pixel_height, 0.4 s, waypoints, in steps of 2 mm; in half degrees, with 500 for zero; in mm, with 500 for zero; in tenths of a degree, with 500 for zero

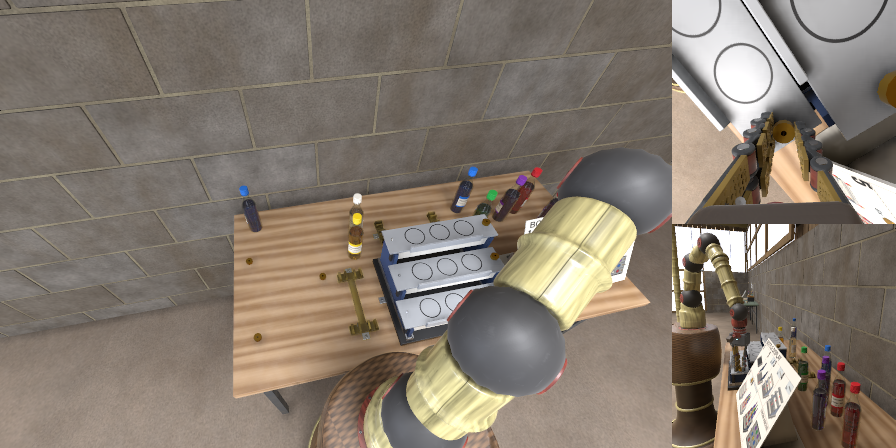R 527 865 443, 0 100 -1, 36 0 93, 22. Base. Camera 1716, 0 77 63, 100 0 0

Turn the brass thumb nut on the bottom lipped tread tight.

R505289426500562500490 B500500500
